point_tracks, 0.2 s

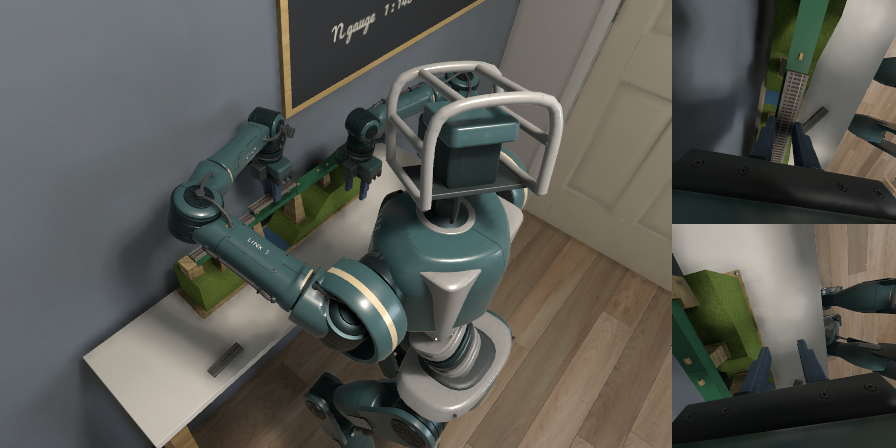R 51 -86 1260, -4 66 75, 74 52 -42, 37. L -156 -76 1197, -3 66 75, 74 52 -43, 23. Base. Camera 1034, 3 -66 -75
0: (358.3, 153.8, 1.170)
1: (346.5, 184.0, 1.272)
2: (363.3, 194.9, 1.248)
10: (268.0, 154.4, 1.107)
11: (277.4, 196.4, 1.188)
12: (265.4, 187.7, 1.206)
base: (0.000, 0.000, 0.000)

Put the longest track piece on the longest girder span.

0: (358.2, 153.6, 1.170)
1: (346.5, 183.9, 1.272)
2: (363.2, 194.8, 1.248)
10: (268.2, 155.5, 1.108)
11: (274.4, 195.0, 1.193)
12: (268.8, 191.0, 1.202)
